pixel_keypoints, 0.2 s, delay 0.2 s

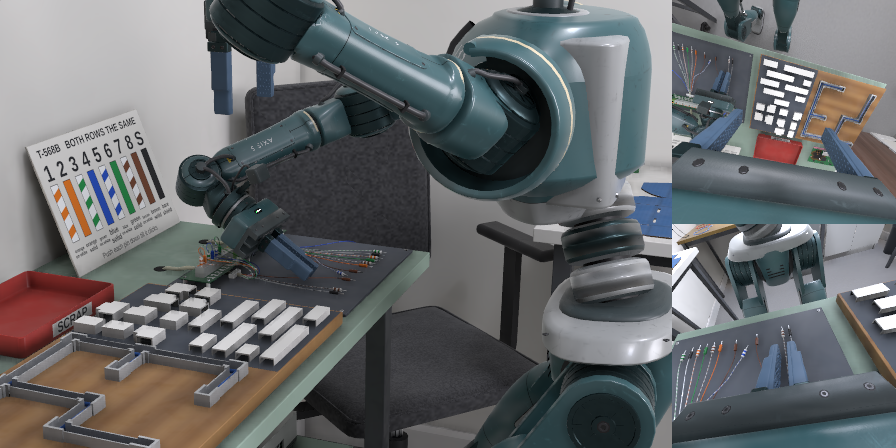R -44 65 1632, 77 62 -14, -37 27 -89, 11. L -110 -156 1353, 0 96 29, -35 27 -90, 110. Base. Camera 1376, 1 -96 -29

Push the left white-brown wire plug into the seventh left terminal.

R421497500487567497480575496 L407157500 B500500500
